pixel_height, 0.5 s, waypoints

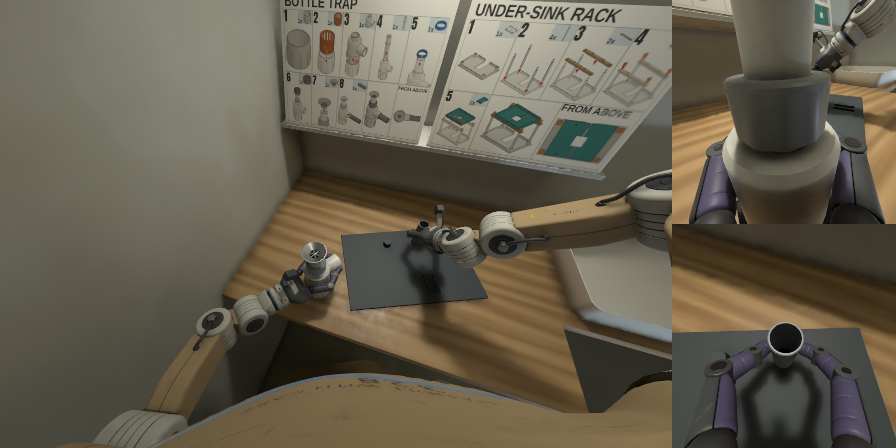R 269 564 430, -1 70 71, 100 0 1, 28, tips 0 -22 146, 0 23 147. L -10 548 305, 81 4 59, 59 0 -81, 31, tips 0 23 145, 0 -24 146. Base. Camera 639, 0 77 63, 100 0 0

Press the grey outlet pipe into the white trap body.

R422226096499501501482t500531484i500455473 L331263091500500500485t500470486i500544476 B500500500
